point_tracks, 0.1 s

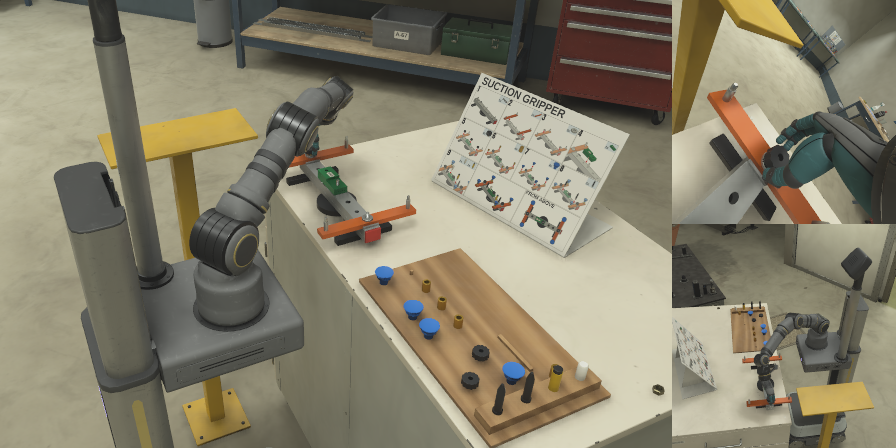R -70 -196 1854, 1 82 57, -60 -45 66, 35, tips 13 15 105, 20 64 105, 5 63 105. Base. Camera 1885, 1 -82 -57
0: (306.4, 104.8, 1.786)
1: (314.2, 151.3, 1.835)
2: (301.9, 143.2, 1.872)
3: (0.013, 0.015, 0.105)
4: (0.020, 0.064, 0.105)
5: (0.005, 0.063, 0.105)
base: (0.000, 0.000, 0.000)

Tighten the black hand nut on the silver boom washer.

0: (308.1, 105.3, 1.783)
1: (317.2, 150.8, 1.839)
2: (300.6, 144.3, 1.866)
3: (0.012, 0.016, 0.104)
